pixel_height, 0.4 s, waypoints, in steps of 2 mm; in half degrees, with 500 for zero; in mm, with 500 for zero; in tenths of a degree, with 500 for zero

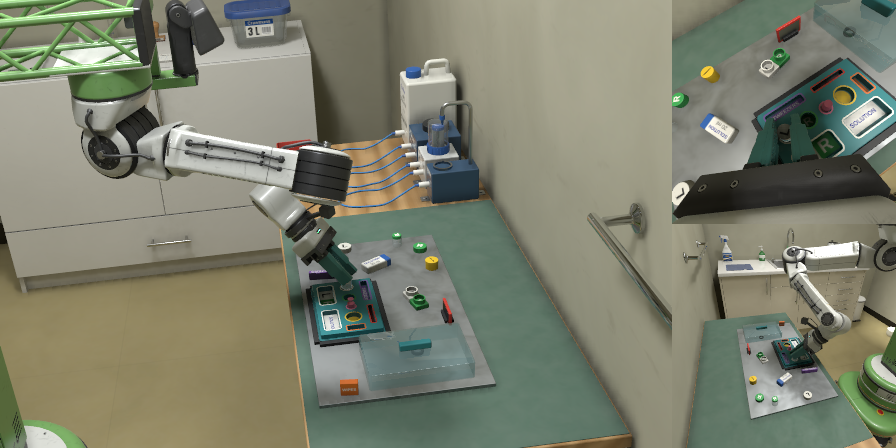R -43 1000 1631, 64 74 -22, -32 0 -95, 21. Base. Camera 1861, -3 47 88, 100 7 0

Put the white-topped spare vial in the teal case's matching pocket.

R346277425500500500497 B500500500
